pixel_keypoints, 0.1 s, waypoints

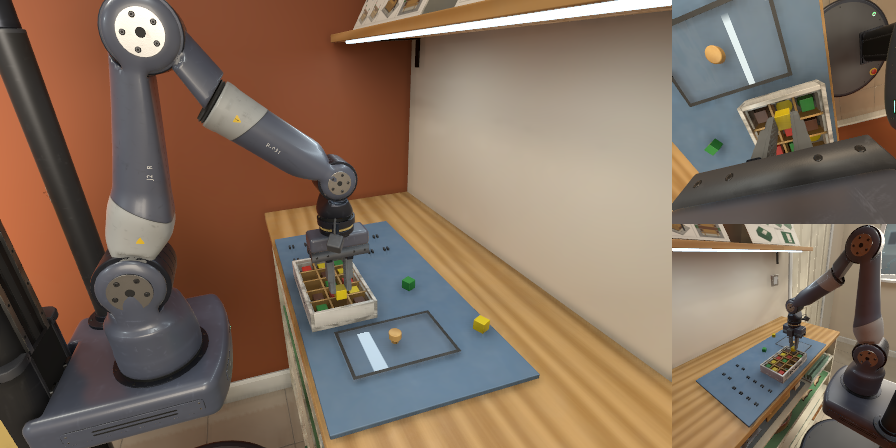R 8 121 739, 5 91 41, -96 16 -23, 21. Base. Camera 509, -5 -91 -42

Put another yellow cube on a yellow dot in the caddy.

R501524514512600513495605515 B500500500
